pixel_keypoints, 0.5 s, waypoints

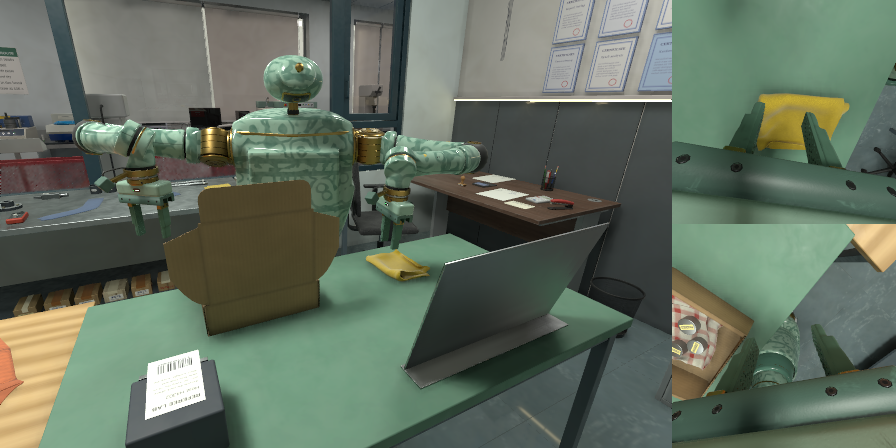R -436 17 805, 0 94 34, -97 -8 22, 61. L 146 46 921, -7 93 37, -37 -37 85, 44. Base. Camera 475, 1 -94 -34

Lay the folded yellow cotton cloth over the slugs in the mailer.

R308436500332511500304507500 L574464507562519508575533509
